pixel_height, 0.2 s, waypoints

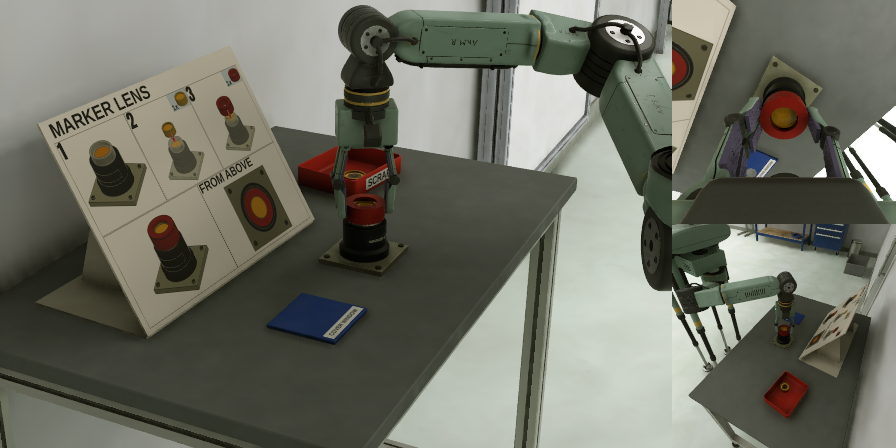R 44 639 1487, 0 100 0, 100 0 8, 56. Camera 727, 0 41 91, 100 0 0

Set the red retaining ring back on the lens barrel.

R365201088500556500491
